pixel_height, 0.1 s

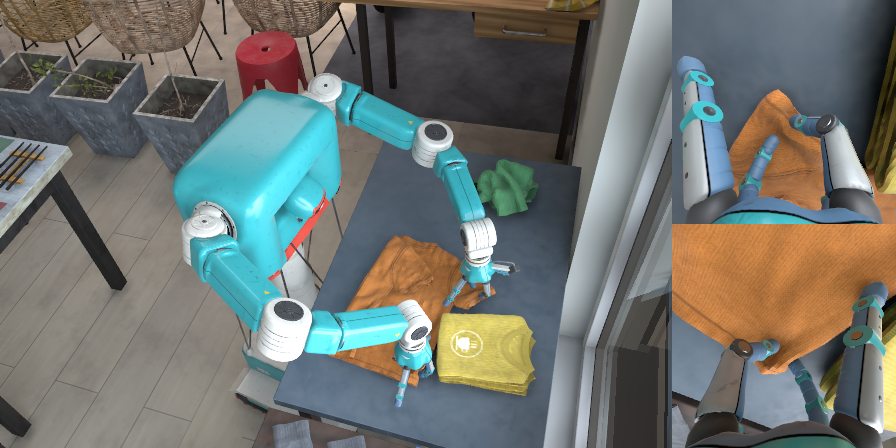R 27 1355 738, 0 100 0, 90 0 -44, 19, tips 0 -16 123, 92 0 112, 0 16 124, -96 0 108. L 207 1355 957, 3 100 -3, 43 -4 -90, 21, tips 0 17 123, 93 0 111, 0 -17 123, -93 0 111. Base. Camera 1369, -9 74 67, 99 12 0

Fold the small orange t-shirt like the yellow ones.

R413370011500500500490t500505500i503500497m500494500r500500500 L476290010500500500492t500495500i503500497m500504501r497500497 B500500500
